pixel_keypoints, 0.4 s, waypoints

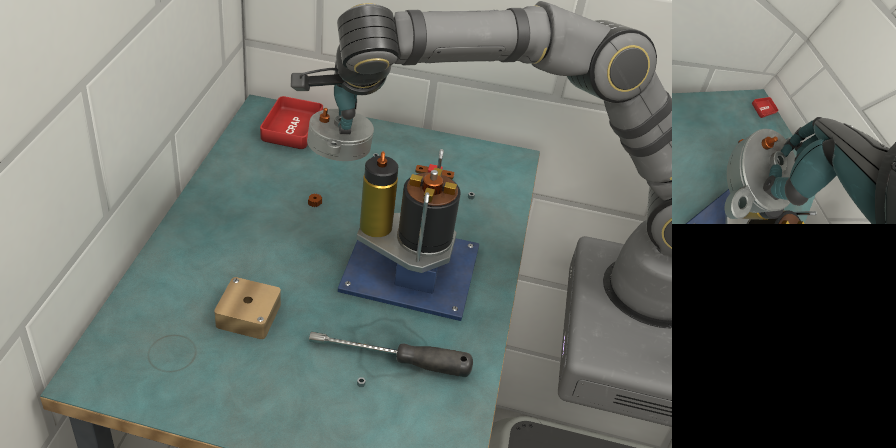R 12 -138 1137, -4 75 66, -3 -66 75, 9, tips 16 23 92, 15 50 93, 5 38 53. Base. Camera 901, 4 -75 -66

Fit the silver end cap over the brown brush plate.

R608207467597335472598322467t497516490i505477481m500500500 B500500500
